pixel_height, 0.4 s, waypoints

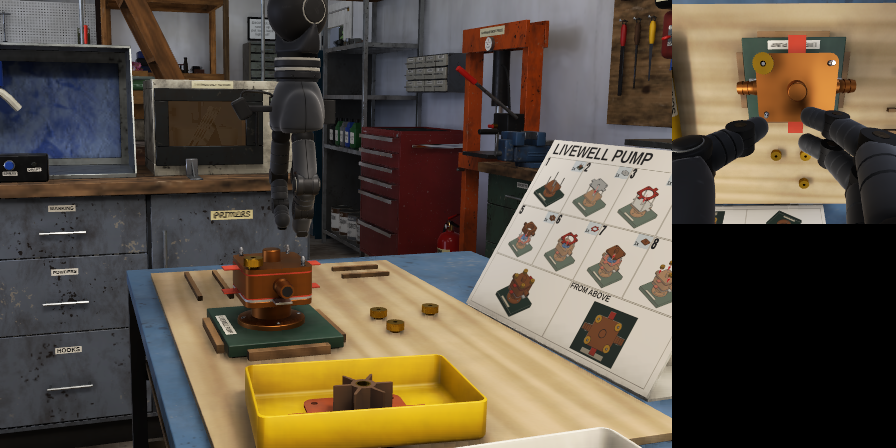R -50 158 1026, 0 100 0, -24 0 97, 32, tips 0 -28 177, 15 26 178, -15 27 178. Base. Camera 331, 0 16 99, 100 -1 0

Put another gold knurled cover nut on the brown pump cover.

R335215168500424500501t500499500i500500500m500500500 B500500500
